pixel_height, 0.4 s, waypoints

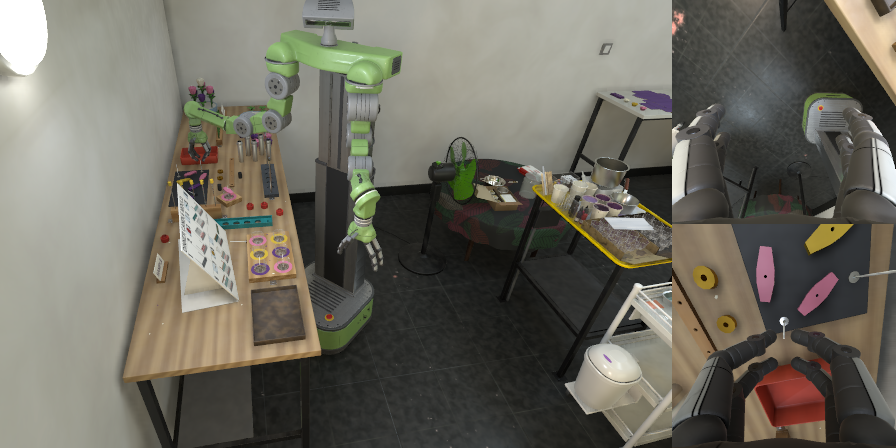R -658 1043 1996, 1 100 0, -100 1 2, 15, tips 18 -15 147, 18 16 146, -18 16 146, -18 -16 146. L 120 978 1163, 0 100 0, -81 0 59, 126, tips 18 74 147, 18 -74 147, -18 -74 147, -18 74 147. Base. Camera 1122, 2 58 81, 100 -4 0

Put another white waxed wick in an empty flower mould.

R200157074500500500499t500502500i500498500m500498500r500502500 L359256144 B500500500
